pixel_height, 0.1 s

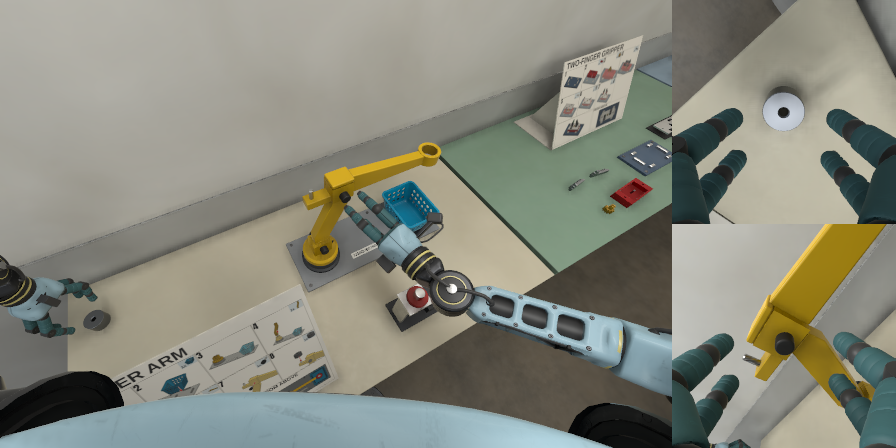R 61 471 335, -58 8 81, 45 86 24, 73, tips 18 -45 131, 19 44 131, -19 45 131, -19 -45 131. L -616 672 189, 0 100 0, 20 0 98, 61, tips 19 39 130, 19 -38 131, -19 -38 131, -19 38 131. Base. Head 3 57. Camera 764, 0 84 54, 100 0 0

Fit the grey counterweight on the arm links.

R365211293500500500501t500500500i500500500m500500500r500500500 L076312080500500500481t500495501i500508500m500508500r500492500 B500500500
